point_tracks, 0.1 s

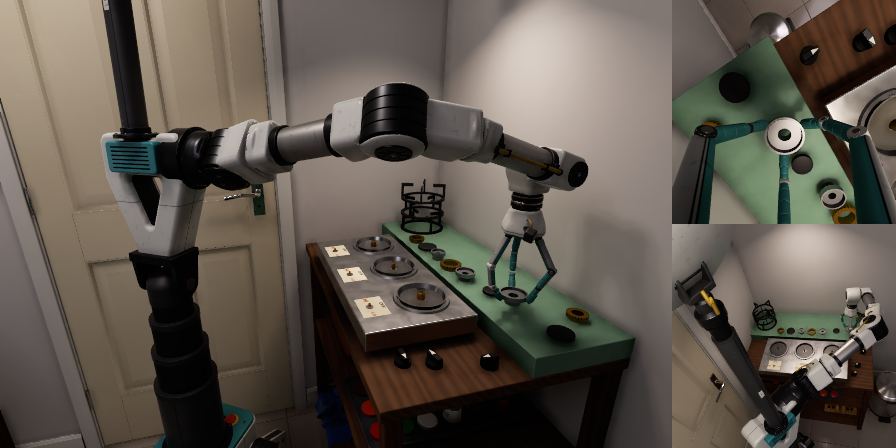R 404 158 850, 3 95 32, -67 -22 71, 54, tips 0 -33 199, 30 17 199, -29 17 199. Base. Camera 1335, -3 -95 -32
0: (519.7, 243.3, 0.811)
1: (529.9, 298.3, 0.824)
2: (496.9, 286.9, 0.876)
3: (0.000, -0.033, 0.199)
4: (0.030, 0.017, 0.199)
5: (-0.029, 0.017, 0.199)
base: (0.000, 0.000, 0.000)

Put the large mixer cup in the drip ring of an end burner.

0: (499.8, 229.4, 0.814)
1: (506.8, 283.3, 0.832)
2: (481.4, 274.8, 0.874)
3: (0.000, -0.023, 0.197)
4: (0.015, 0.008, 0.196)
5: (-0.014, 0.008, 0.196)
